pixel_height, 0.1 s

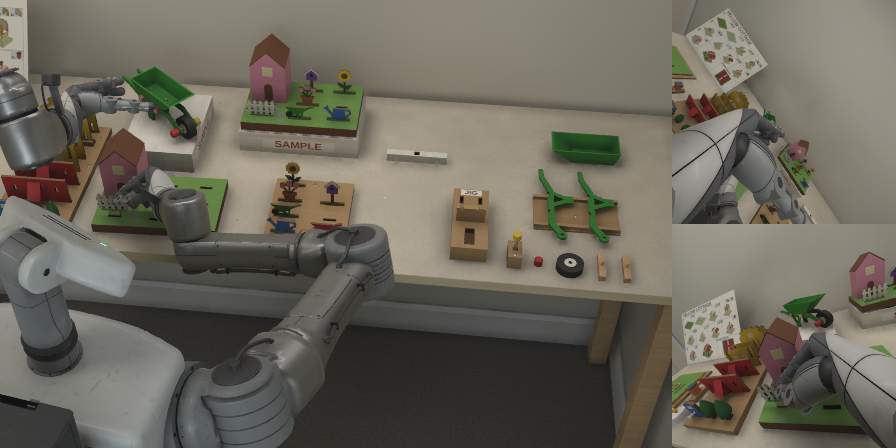R -421 1288 1428, -81 56 19, 20 -5 98, 0, tips 18 44 133, 18 57 135, 7 48 68, -11 47 60. L -342 983 1343, 83 21 51, 55 -30 -78, 104, tips 9 10 133, 25 -112 135, 6 -113 135, -11 -113 131. Base. Camera 1358, -1 69 72, 100 1 0

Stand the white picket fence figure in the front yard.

R119198068500501500500t504536481i508464477m500500501r500500500 L130094374500500500500
